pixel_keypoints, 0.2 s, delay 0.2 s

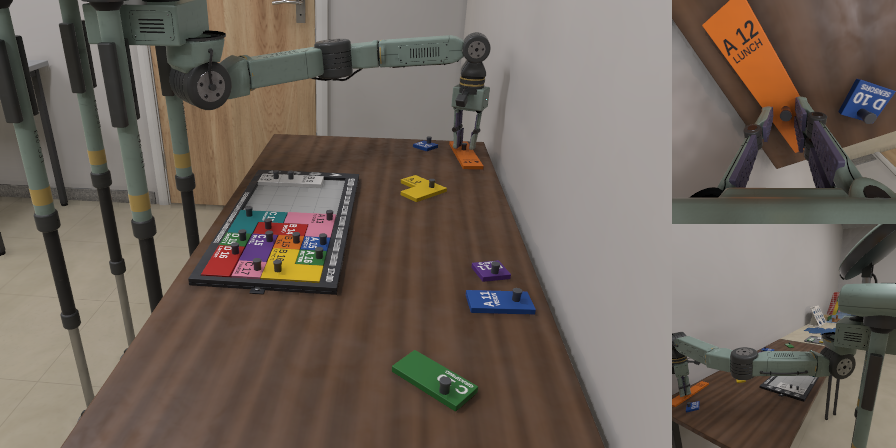R 351 -224 1545, -1 90 44, -86 -23 46, 28. Base. Camera 517, 1 -90 -44

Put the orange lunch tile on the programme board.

R632310501631377505624374496
